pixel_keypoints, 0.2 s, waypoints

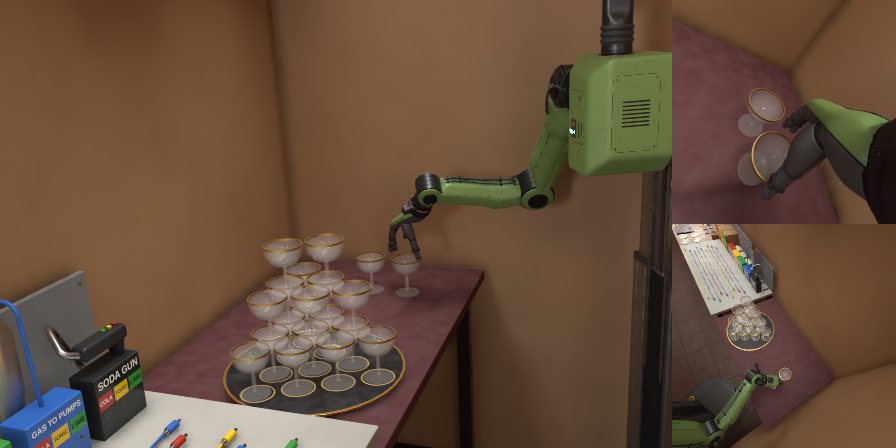R 196 77 2025, 12 95 30, -57 -18 80, 94, tips 15 -8 124, 23 101 126, 6 101 125, -10 40 65. Base. Camera 774, -8 -96 -28

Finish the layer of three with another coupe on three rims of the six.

R564486502581551504556541500t500504500i500500500m500496500r500500499 B500500501
